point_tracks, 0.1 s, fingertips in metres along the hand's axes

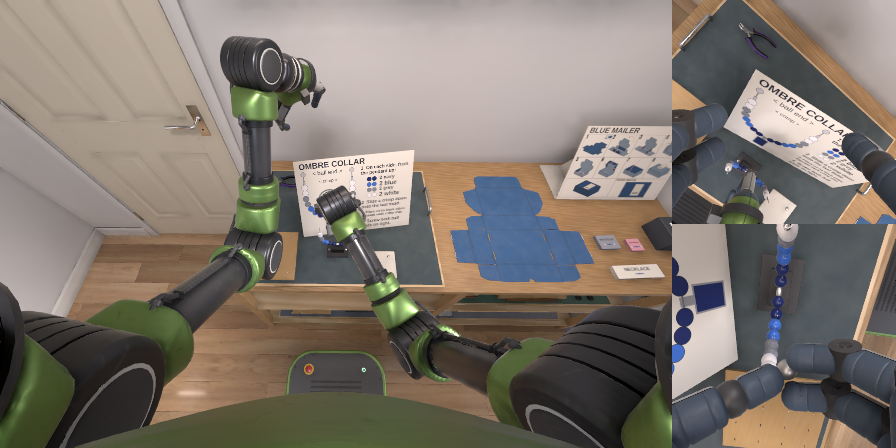R -14 8 867, 0 50 87, 23 84 -48, 0, tips 0 -9 129, 12 10 131, -12 5 129. L -89 -270 664, -7 10 99, 82 -56 12, 72, tips 0 45 145, 12 -43 147, -12 -44 146. Base. Camera 1769, 0 -50 -87
0: (329.8, 204.5, 0.763)
1: (329.9, 222.8, 0.872)
2: (331.3, 228.2, 0.863)
3 thumb: (0.000, -0.009, 0.129)
4 index: (0.012, 0.010, 0.131)
5 middle: (-0.012, 0.005, 0.129)
10: (294.5, 81.1, 0.545)
11: (313.9, 101.8, 0.669)
12: (282.3, 121.4, 0.658)
13 thumb: (0.000, 0.045, 0.145)
14 index: (0.012, -0.043, 0.147)
15 middle: (-0.012, -0.044, 0.146)
base: (0.000, 0.000, 0.000)

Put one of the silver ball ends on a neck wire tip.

0: (316.4, 204.3, 0.771)
1: (317.6, 222.7, 0.880)
2: (319.4, 227.8, 0.870)
3 thumb: (0.000, -0.007, 0.128)
4 index: (0.012, 0.006, 0.129)
5 middle: (-0.012, 0.006, 0.129)
10: (294.4, 81.2, 0.545)
11: (313.8, 101.9, 0.669)
12: (282.3, 121.4, 0.658)
